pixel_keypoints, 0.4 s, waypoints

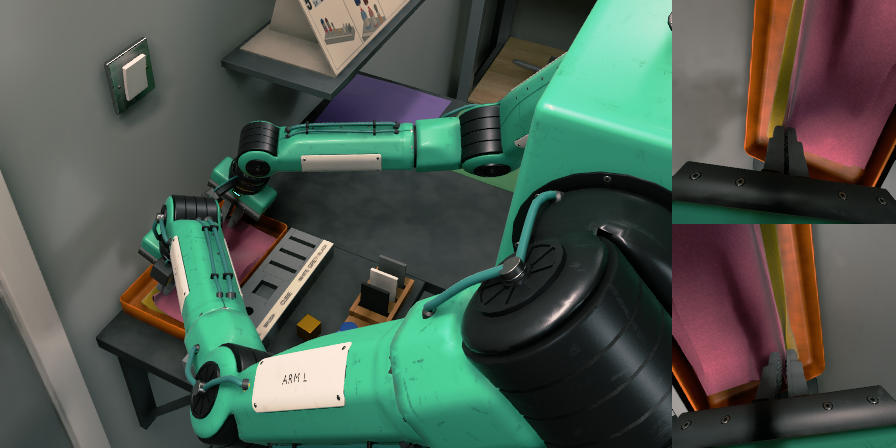R -198 -11 1314, -36 54 77, -81 -59 4, 8. L -286 104 1189, -36 52 77, 80 60 -3, 2. Base. Camera 947, 2 -72 -69

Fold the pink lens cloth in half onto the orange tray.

R404436508392497508382486507 L337537509328595509320585508 B500500500
